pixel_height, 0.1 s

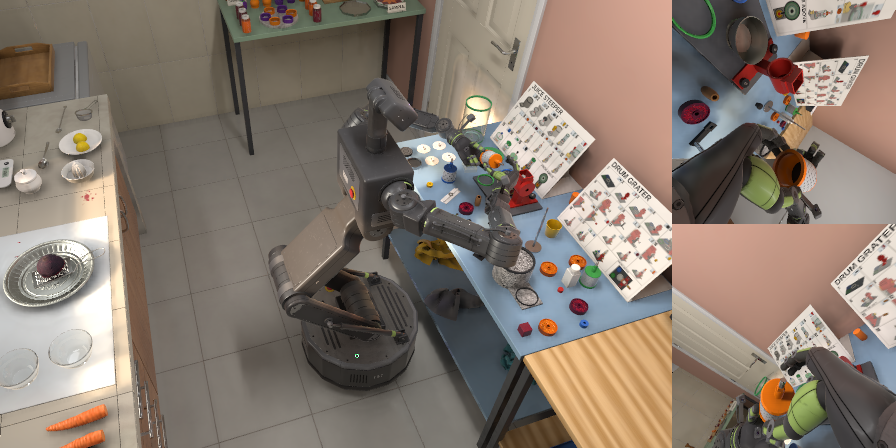R 574 1290 1541, -30 -1 95, 95 0 30, 75, tips 15 2 124, 24 92 125, 7 92 125, -10 40 66, -21 40 59. L 551 1316 1601, 29 -44 -85, -54 -81 24, 50, tips 16 -15 124, 24 -79 125, 6 -79 125, -10 -42 56, -22 -42 51. Base. Camera 1569, 0 72 69, 100 0 0

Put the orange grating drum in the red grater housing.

R500167279500500500501t500500500i500500500m500500500r500500500l500500500 L483155248500500500485t503464490i498520496m500518495r500500500l500500500 B500500500
